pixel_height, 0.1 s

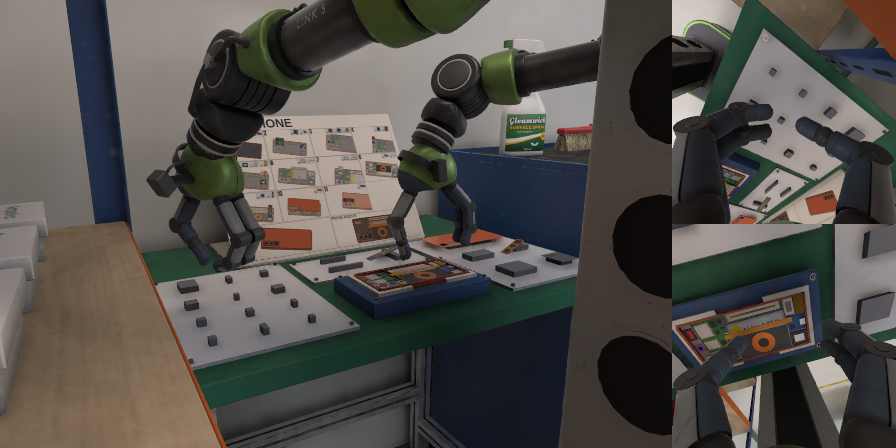R 149 203 729, 13 99 4, 93 -14 33, 82, tips 0 -50 146, 12 49 146, -12 49 146. L -151 186 572, 0 100 0, -84 0 55, 22, tips 0 20 130, 12 -19 131, -12 -19 131. Base. Camera 271, 0 23 97, 100 2 0

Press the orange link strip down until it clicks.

R440244062500500500501t500501500i500500500m500500500 L215266085500500500501t500501500i500500500m500500500 B500500500
